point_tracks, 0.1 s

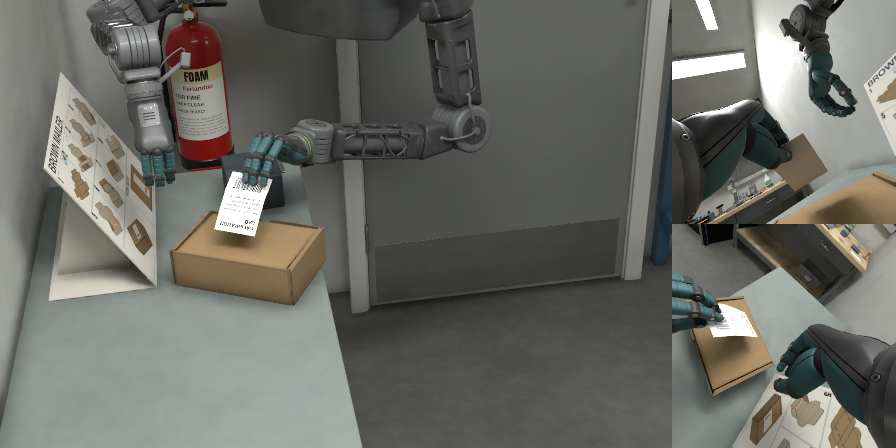R -300 -90 1908, -1 72 70, 25 68 -69, 12, tips 15 33 124, 21 60 125, 4 60 125, -13 61 122. L -150 -77 1925, -38 77 -52, 18 61 77, 0, tips 15 -42 123, 21 -54 125, 5 -53 125, -12 -50 121. Base. Camera 1897, -5 -86 -51
0: (156.8, 118.1, 1.824)
1: (162.6, 165.9, 1.919)
2: (165.1, 177.5, 1.897)
3: (0.015, 0.033, 0.124)
4: (0.021, 0.060, 0.125)
5: (0.004, 0.060, 0.125)
6: (-0.013, 0.061, 0.122)
10: (277.7, 130.6, 1.987)
11: (251.3, 183.1, 1.933)
12: (248.5, 175.9, 1.917)
13: (0.015, -0.042, 0.123)
14: (0.021, -0.054, 0.125)
15: (0.005, -0.053, 0.125)
16: (-0.012, -0.050, 0.121)
base: (0.000, 0.000, 0.000)

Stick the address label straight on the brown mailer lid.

0: (156.6, 118.1, 1.824)
1: (162.4, 165.9, 1.919)
2: (164.9, 177.5, 1.897)
3: (0.015, 0.034, 0.125)
6: (-0.013, 0.062, 0.122)
10: (275.4, 136.3, 1.980)
11: (248.8, 189.3, 1.926)
12: (246.0, 182.0, 1.911)
13: (0.016, -0.049, 0.121)
14: (0.020, -0.049, 0.123)
15: (0.005, -0.049, 0.123)
